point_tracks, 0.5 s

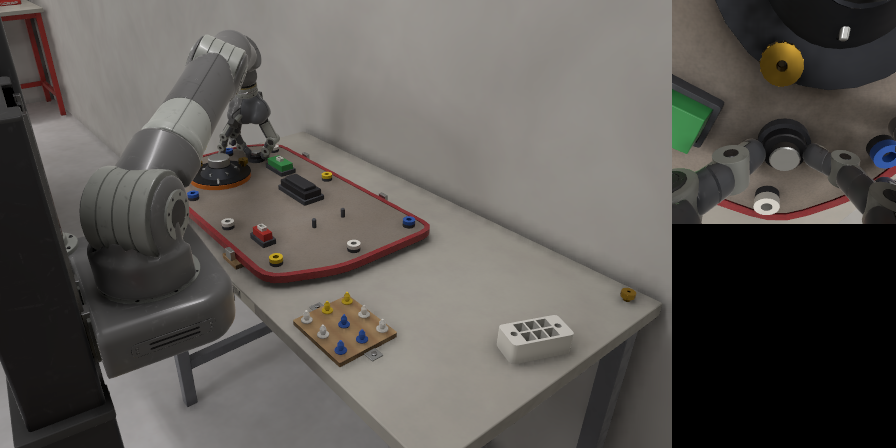R -226 -207 1624, 5 77 63, -92 -21 33, 32, tips 0 -28 175, 30 95 176, 0 27 178, -30 95 176. Base. Camera 1516, -2 -87 -48
0: (248.8, 111.6, 1.548)
1: (263.0, 151.3, 1.616)
2: (247.0, 148.1, 1.633)
3: (0.000, -0.028, 0.175)
4: (0.030, 0.095, 0.176)
5: (0.000, 0.027, 0.178)
6: (-0.030, 0.095, 0.176)
base: (0.000, 0.000, 0.000)

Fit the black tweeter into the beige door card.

0: (248.7, 110.7, 1.547)
1: (260.9, 150.1, 1.616)
2: (249.0, 147.9, 1.629)
3: (0.000, -0.027, 0.176)
5: (0.000, 0.026, 0.178)
